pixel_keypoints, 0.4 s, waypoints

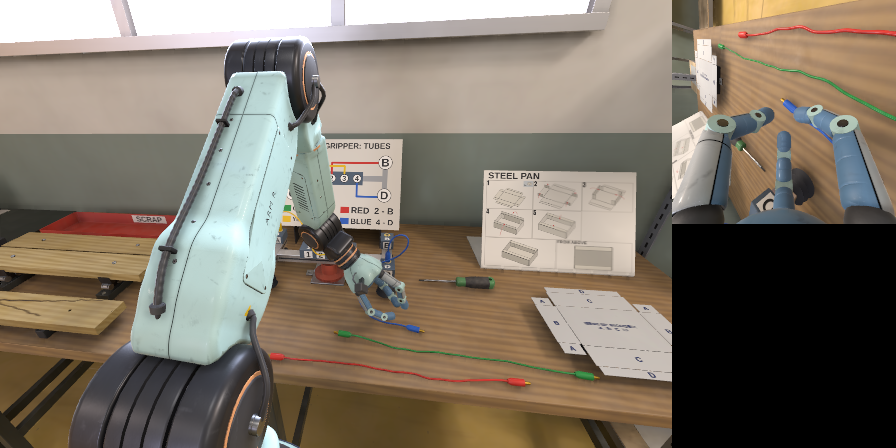R 139 191 707, 69 71 9, -56 46 69, 27, tips 0 -21 146, 19 11 146, -19 11 147. Base. Camera 578, -3 -88 -47

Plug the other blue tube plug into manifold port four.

R526583503572626510555641504t500500500i500500500m499500500
